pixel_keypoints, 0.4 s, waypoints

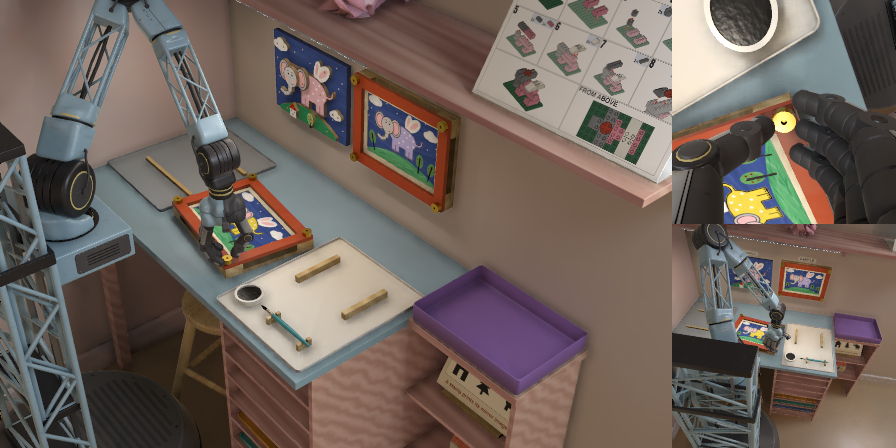R -279 69 2323, 0 81 58, -99 8 -11, 19, tips 0 -21 176, 30 16 177, 0 21 178, -30 18 177. Base. Camera 1482, 0 -82 -58

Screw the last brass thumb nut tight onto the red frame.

R387479499399530505382544493t500491500i500512501m500508500r500510501
